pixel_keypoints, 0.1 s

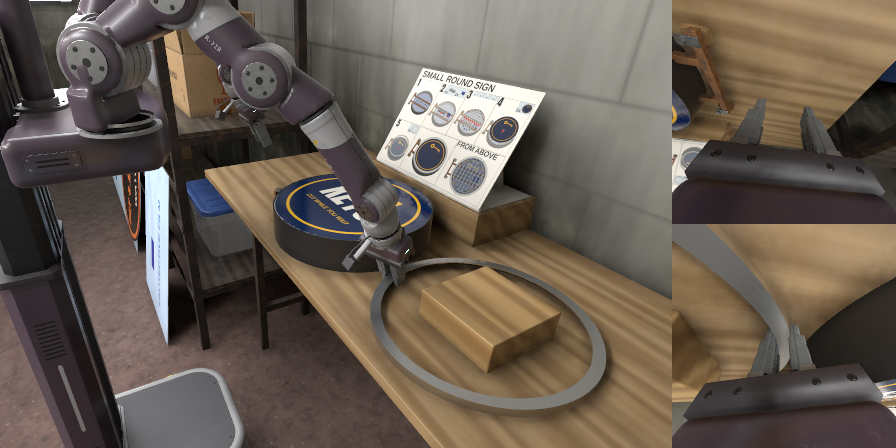R 122 108 907, 24 67 70, -77 -31 56, 19. L -225 -262 1328, 31 74 60, -49 -42 77, 50. Base. Camera 530, 2 -89 -46

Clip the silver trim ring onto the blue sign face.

R547520499560578505553573494 L410320500 B500500500
